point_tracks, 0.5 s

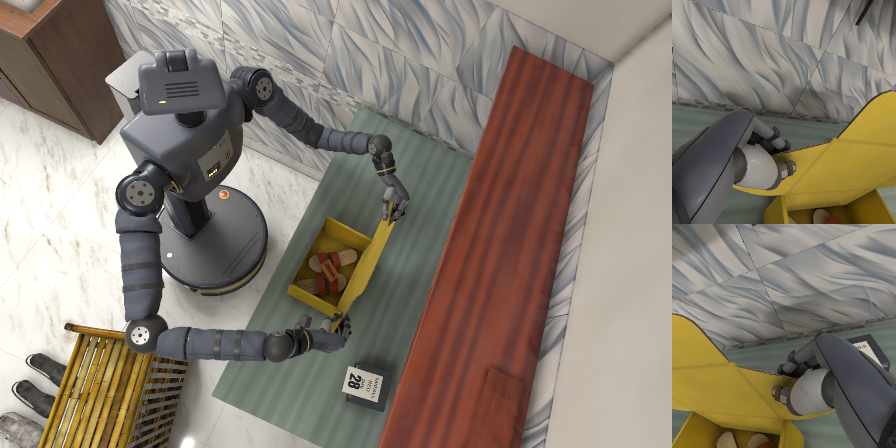R 18 261 1147, 35 -44 83, 82 56 -4, 0, tips 15 39 124, 21 53 125, 4 53 126, -13 55 121, -28 54 109. L 163 -20 1280, -35 92 17, -94 -35 -6, 0, tips 15 -40 124, 21 -53 125, 4 -54 125, -13 -53 122, -28 -55 109. Base. Camera 2190, 18 -35 -92
0: (325.9, 346.0, 1.048)
1: (338.5, 314.3, 1.148)
2: (344.4, 318.4, 1.147)
3: (0.015, 0.039, 0.124)
4: (0.021, 0.053, 0.125)
5: (0.004, 0.053, 0.126)
6: (-0.013, 0.055, 0.121)
7: (-0.028, 0.054, 0.109)
10: (402.1, 180.7, 1.260)
11: (384.4, 215.6, 1.280)
12: (390.4, 217.8, 1.281)
13: (0.015, -0.040, 0.124)
14: (0.021, -0.053, 0.125)
15: (0.004, -0.054, 0.125)
16: (-0.013, -0.053, 0.122)
17: (-0.028, -0.055, 0.109)
base: (0.000, 0.000, 0.000)

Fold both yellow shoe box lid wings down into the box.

0: (323.8, 344.6, 1.048)
1: (338.0, 313.7, 1.147)
2: (343.7, 318.1, 1.146)
3: (0.017, 0.054, 0.118)
4: (0.020, 0.045, 0.121)
5: (0.004, 0.046, 0.122)
6: (-0.013, 0.053, 0.121)
7: (-0.028, 0.053, 0.109)
10: (400.1, 180.0, 1.260)
11: (383.7, 215.5, 1.280)
12: (389.7, 217.5, 1.281)
13: (0.016, -0.056, 0.118)
14: (0.020, -0.046, 0.123)
15: (0.004, -0.050, 0.123)
16: (-0.012, -0.050, 0.120)
17: (-0.027, -0.054, 0.109)
